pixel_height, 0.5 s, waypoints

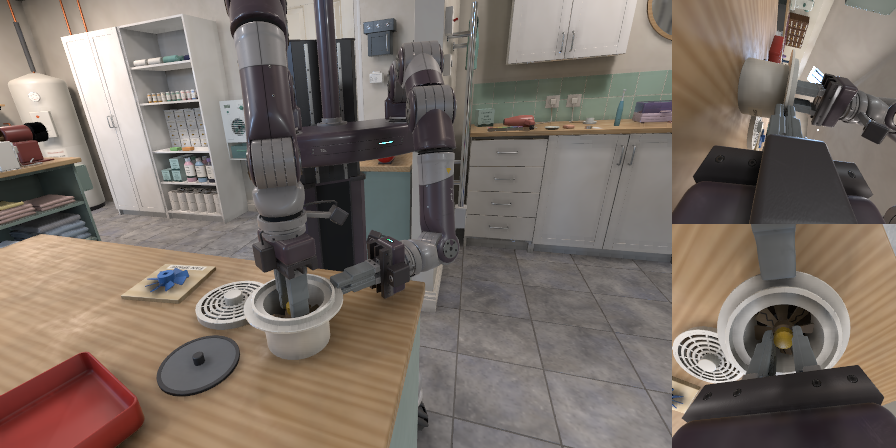R -88 307 453, 0 100 0, 58 0 -82, 26. L -14 302 493, -87 2 -49, -2 -100 -1, 4. Base. Camera 374, -3 36 93, 100 7 0

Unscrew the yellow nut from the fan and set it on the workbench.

R293302066499374501474 L339283072501498499497 B500500500
